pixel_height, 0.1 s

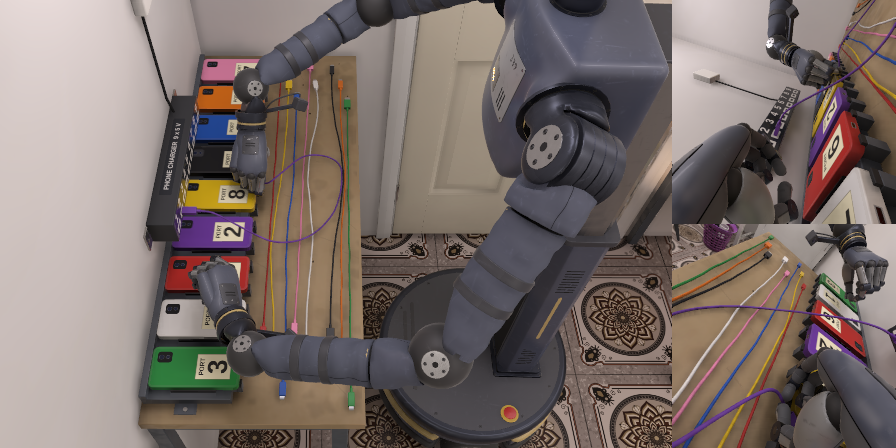R -161 1123 893, 0 100 0, -5 0 -100, 0, tips 17 37 107, 19 56 108, 6 43 74, -10 40 66, -22 39 60. L -244 1064 618, -63 64 44, -5 53 -85, 1, tips 17 -35 106, 18 -58 108, 6 -43 74, -10 -40 66, -21 -39 59. Base. Camera 1144, 0 82 58, 100 0 0

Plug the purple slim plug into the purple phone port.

R260186022t500505499i501495500m500501500r500500500l500500499 L203281080500500500499t500500500i500500500m500500500r500500500l500500500 B500500500
